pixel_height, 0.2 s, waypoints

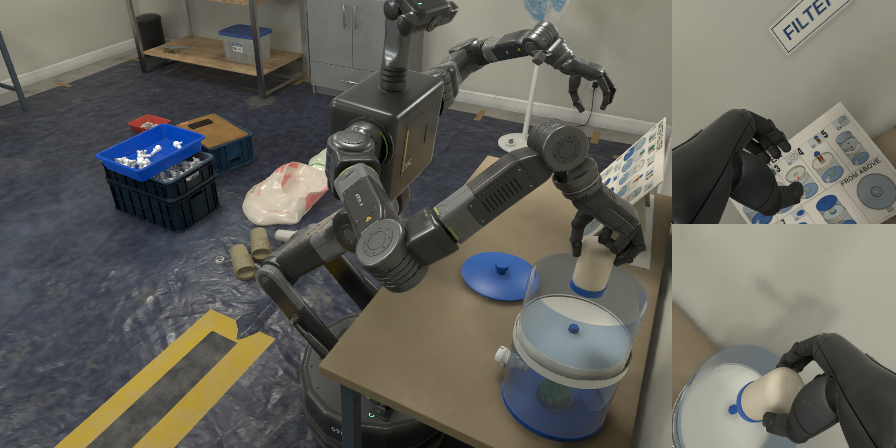R 424 561 719, 0 100 0, 96 0 -28, 46, tips 15 15 125, 24 75 126, 6 76 125, -10 43 56, -22 42 51. L 658 564 1349, 29 94 -19, -80 35 49, 38, tips 15 -21 124, 21 -73 125, 4 -74 125, -12 -73 122, -28 -76 109. Base. Camera 940, -2 56 83, 100 3 0

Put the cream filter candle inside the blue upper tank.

R591271338500500500485t502526495i498488498m500486496r500500500l500500500 L591105376500500500499t500500500i500501500m500500500r500500500l500500500 B500500500
